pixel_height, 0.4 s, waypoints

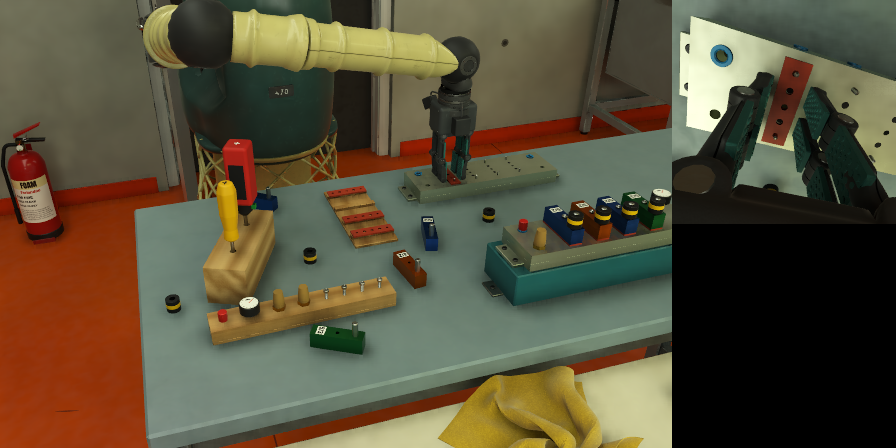R 222 629 1245, 0 100 0, 96 0 27, 30. Base. Camera 677, -1 52 85, 100 2 0

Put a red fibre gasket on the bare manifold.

R447162065501500500501 B500500500
